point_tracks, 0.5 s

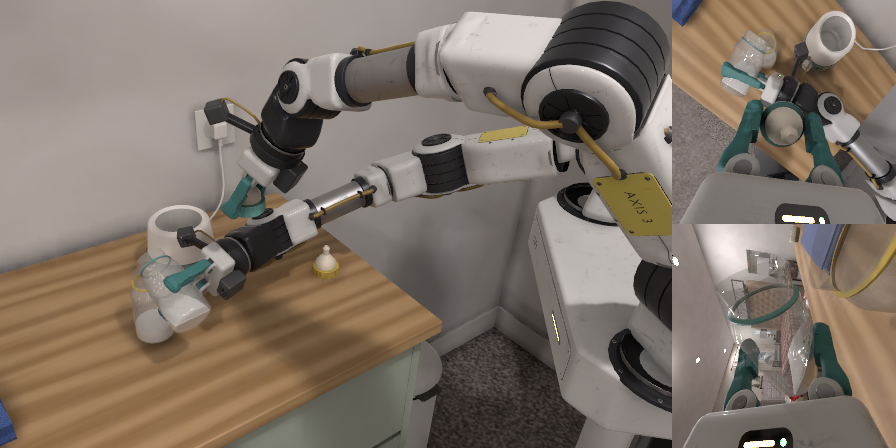R -224 101 822, -62 44 -65, -31 62 72, 60. L -121 -36 800, -49 60 63, 43 -46 78, 45. Camera 1531, 4 -85 -53
0: (235.1, 254.4, 0.900)
1: (175.1, 280.0, 0.794)
2: (168.6, 311.3, 0.851)
10: (283.3, 133.6, 0.724)
11: (257.3, 186.3, 0.825)
12: (230.3, 207.0, 0.774)

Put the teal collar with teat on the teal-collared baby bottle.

0: (242.4, 267.9, 0.897)
1: (186.6, 308.1, 0.797)
2: (170.4, 317.6, 0.853)
10: (283.3, 133.6, 0.724)
11: (255.4, 187.7, 0.821)
12: (232.4, 205.4, 0.778)
